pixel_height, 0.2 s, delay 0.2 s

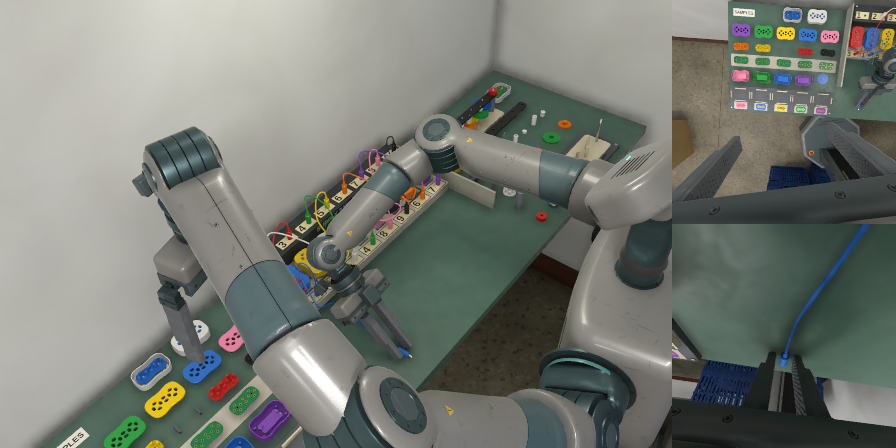R 54 1247 879, 56 71 -43, 61 0 79, 24. L -197 742 588, 0 100 0, 48 0 88, 128. Base. Camera 1264, -5 70 71, 100 7 0

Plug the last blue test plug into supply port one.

R399347015500500500476 L225313522500500500500 B500500500
